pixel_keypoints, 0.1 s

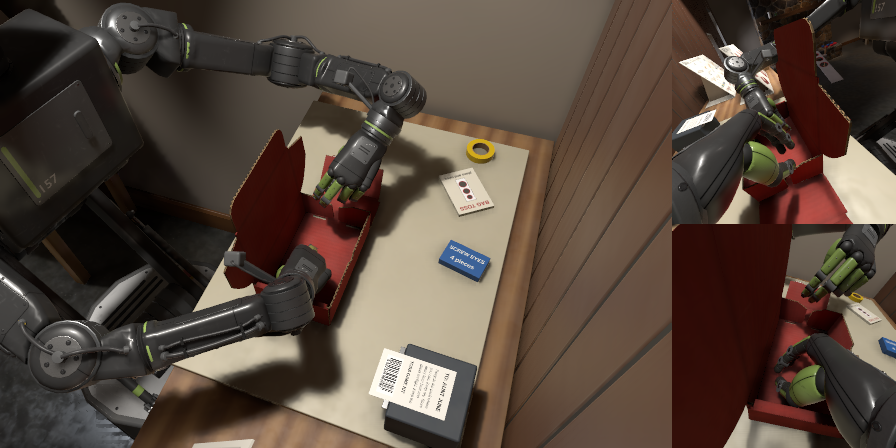R -88 98 1000, -30 36 88, 50 -73 46, 14, tips 15 41 121, 24 59 125, 9 81 121, -10 44 55, -22 42 50. L -18 -57 1012, -41 56 72, 38 -61 70, 13, tips 14 -31 124, 25 -59 126, 7 -60 125, -10 -40 64, -21 -39 57. Base. Camera 895, -3 -58 -81

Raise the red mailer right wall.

R469554513445596509457573512t501507497i499494498m497507504r500498504l501498504 L525367500506425506496448494t500512500i499485499m499487500r500500502l500500502 B500500500
